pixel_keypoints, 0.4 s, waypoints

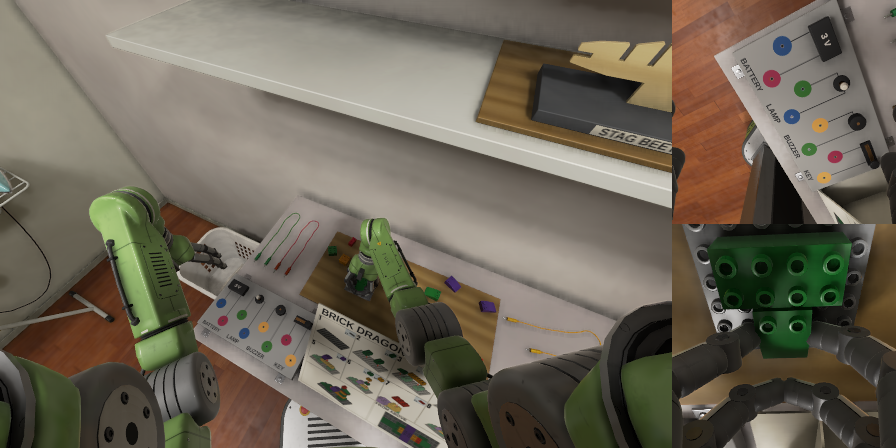R 75 215 902, -14 76 64, 89 38 -26, 24, tips 19 -20 146, 18 20 146, -18 4 141, -18 -5 141. L -357 127 669, 0 58 81, 81 -47 34, 126, tips 18 74 147, 18 -74 147, -18 -74 147, -18 74 147. Base. Camera 901, 0 -58 -81

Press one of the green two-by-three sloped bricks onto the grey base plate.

R529564514517596510525602514t500533483i498455473m500473482r500526483 L331539501 B500500500
